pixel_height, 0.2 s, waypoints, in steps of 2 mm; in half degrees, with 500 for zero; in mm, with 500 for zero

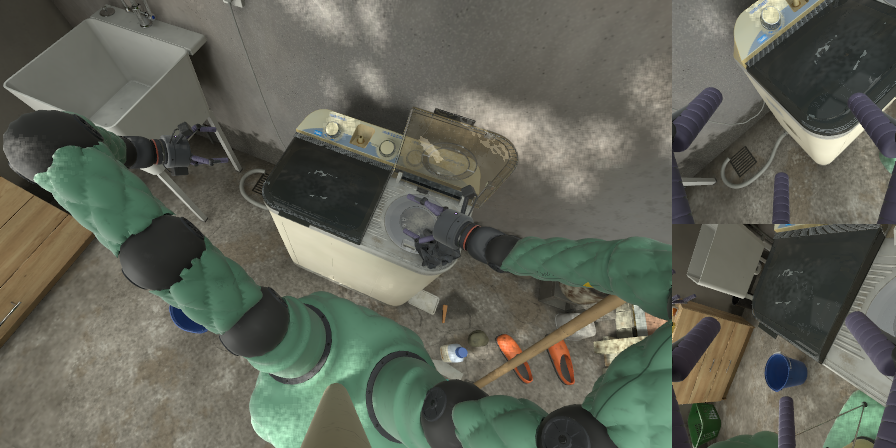R 204 697 363, -60 46 66, 80 32 50, 102. L -340 701 561, 71 53 46, 63 -21 -75, 102. Camera 1706, 0 91 42, 100 0 0

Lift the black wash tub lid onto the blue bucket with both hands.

R412209504 L218149502
